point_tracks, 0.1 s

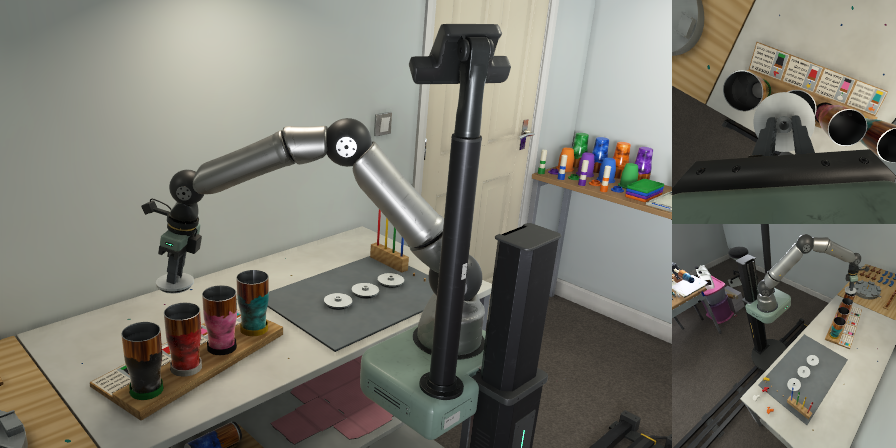R -372 118 1520, -23 88 41, 23 -36 90, 21. Base. Camera 986, 2 -93 -38
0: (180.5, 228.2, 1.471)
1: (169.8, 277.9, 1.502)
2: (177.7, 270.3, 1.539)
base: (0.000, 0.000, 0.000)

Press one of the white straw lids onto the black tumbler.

0: (159.8, 234.0, 1.436)
1: (151.4, 282.9, 1.475)
2: (155.3, 278.9, 1.493)
